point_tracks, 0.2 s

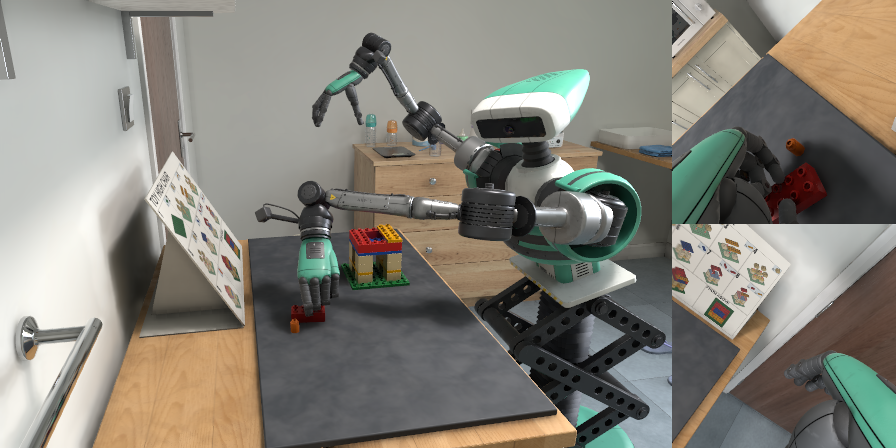R 9 -279 1442, 0 94 33, -98 6 -17, 96, tips 15 -12 123, 21 106 124, 4 106 125, -13 107 122, -28 104 102. L -51 167 1013, 0 95 32, -6 -32 95, 8, tips 17 -30 107, 18 -63 108, 6 -44 74, -10 -40 66, -21 -39 60. Base. Camera 513, -1 -95 -32
0: (338.1, 74.8, 1.402)
1: (359.0, 119.9, 1.451)
2: (317.1, 121.2, 1.432)
3: (0.015, -0.012, 0.123)
4: (0.021, 0.106, 0.124)
5: (0.004, 0.106, 0.125)
6: (-0.013, 0.107, 0.122)
7: (-0.028, 0.104, 0.102)
10: (307.3, 251.9, 0.974)
11: (308.5, 306.7, 1.026)
12: (308.7, 313.7, 1.000)
13: (0.017, -0.030, 0.107)
14: (0.018, -0.063, 0.108)
15: (0.006, -0.044, 0.074)
16: (-0.010, -0.040, 0.066)
17: (-0.021, -0.039, 0.060)
base: (0.000, 0.000, 0.000)

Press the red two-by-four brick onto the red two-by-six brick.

0: (338.0, 74.8, 1.402)
1: (358.9, 119.9, 1.451)
2: (317.0, 121.2, 1.432)
10: (307.1, 252.4, 0.975)
11: (308.5, 308.1, 1.023)
12: (308.6, 313.1, 1.004)
13: (0.018, -0.040, 0.102)
14: (0.020, -0.054, 0.103)
15: (0.006, -0.044, 0.071)
16: (-0.010, -0.040, 0.063)
17: (-0.021, -0.039, 0.057)
